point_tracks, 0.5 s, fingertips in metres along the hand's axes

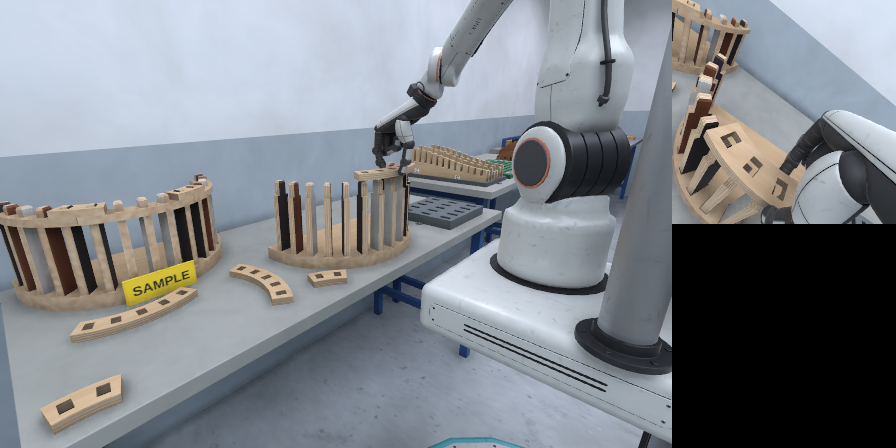R 162 -164 1006, 1 95 32, -70 -22 68, 28, tips 22 32 177, 21 98 178, 9 64 89, -15 61 80, -31 60 72. Base. Camera 402, -2 -95 -31
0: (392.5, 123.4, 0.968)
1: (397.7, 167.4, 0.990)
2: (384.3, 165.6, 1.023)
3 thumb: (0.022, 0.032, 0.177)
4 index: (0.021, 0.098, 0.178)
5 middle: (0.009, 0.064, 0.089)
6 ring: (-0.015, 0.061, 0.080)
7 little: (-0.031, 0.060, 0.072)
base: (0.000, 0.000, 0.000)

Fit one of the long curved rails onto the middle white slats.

0: (391.1, 126.5, 0.969)
1: (393.9, 170.0, 0.997)
2: (384.7, 168.7, 1.019)
3 thumb: (0.023, 0.045, 0.175)
4 index: (0.023, 0.085, 0.175)
6 ring: (-0.015, 0.062, 0.079)
